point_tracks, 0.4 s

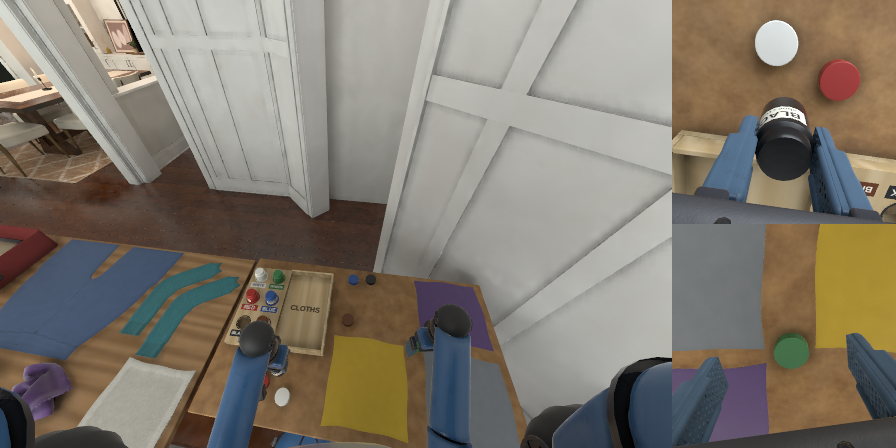R 275 386 686, 0 71 71, -100 2 -3, 94. L -176 417 663, 1 71 70, -99 -9 10, 41. Base. Camera 875, 0 -71 -70
0: (437.6, 335.1, 0.601)
1: (443.3, 348.3, 0.688)
2: (406.4, 349.8, 0.685)
10: (266.5, 351.6, 0.579)
11: (265.5, 362.4, 0.666)
12: (285.4, 365.7, 0.660)
base: (0.000, 0.000, 0.000)

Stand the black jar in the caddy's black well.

0: (437.5, 335.0, 0.602)
1: (443.2, 348.3, 0.688)
2: (406.4, 349.7, 0.685)
10: (241.3, 330.6, 0.616)
11: (244.1, 343.5, 0.703)
12: (261.0, 346.3, 0.698)
